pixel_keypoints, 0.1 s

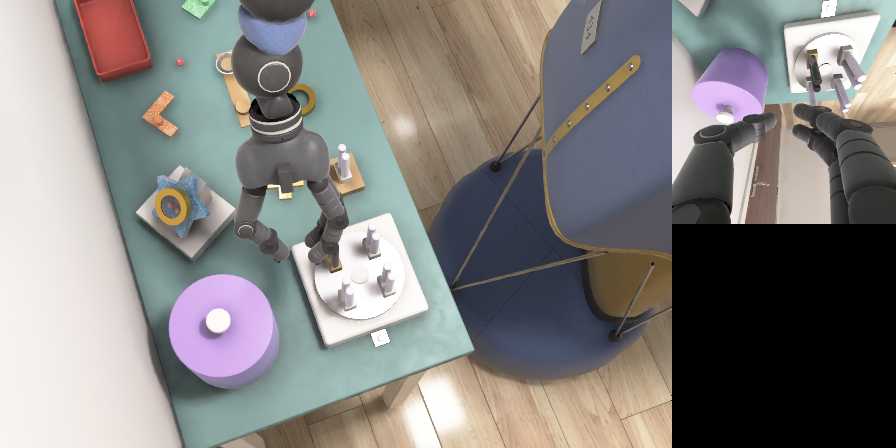R -51 27 1055, 9 77 64, 99 -15 5, 21, tips 0 -22 175, 15 22 177, -15 23 177. Camera 1202, 0 -31 -95

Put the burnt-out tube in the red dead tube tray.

R457403511457523508491508510t500496501i500502501m500502502
